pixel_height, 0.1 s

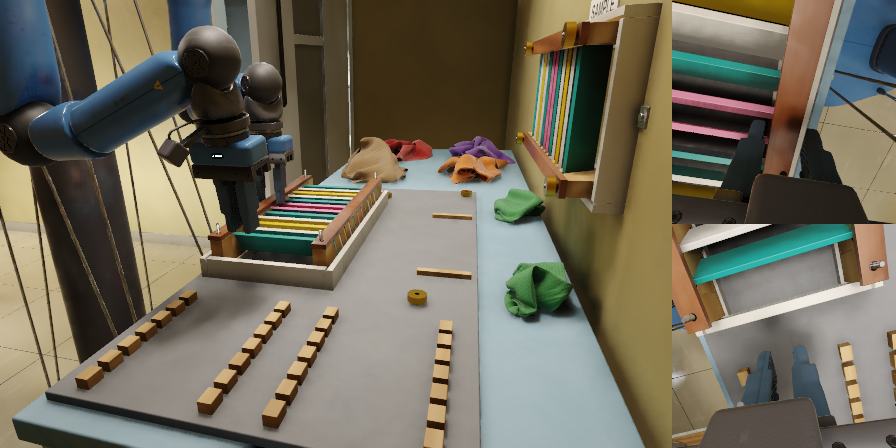R -142 201 611, 5 99 13, 93 0 -36, 18. L -143 240 889, -1 100 0, -96 -1 28, 34. Base. Camera 328, -1 32 95, 100 3 0

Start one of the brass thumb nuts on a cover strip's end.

R242221126 L270191096 B500500500
